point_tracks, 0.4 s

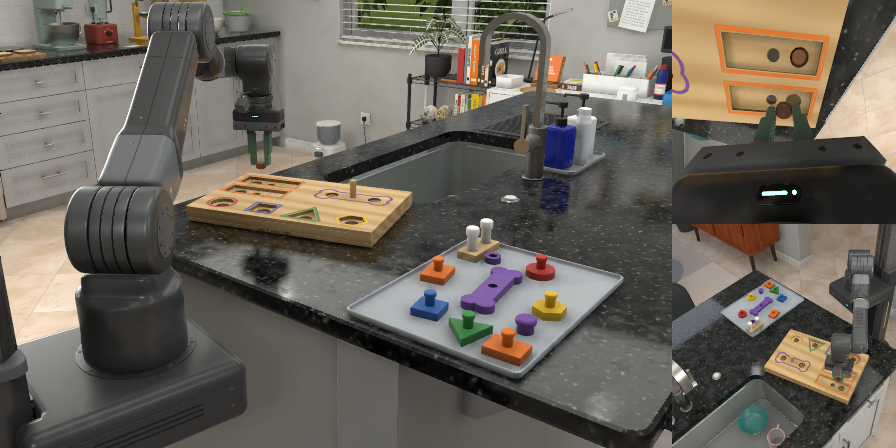R -175 -150 1660, 1 94 35, -98 -7 21, 23. Base. Camera 531, -1 -94 -35
0: (257.3, 107.3, 1.618)
1: (268.5, 159.0, 1.656)
2: (250.9, 158.1, 1.665)
base: (0.000, 0.000, 0.000)

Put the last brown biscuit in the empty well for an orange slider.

0: (251.7, 121.1, 1.641)
1: (262.0, 171.7, 1.679)
2: (246.4, 170.7, 1.688)
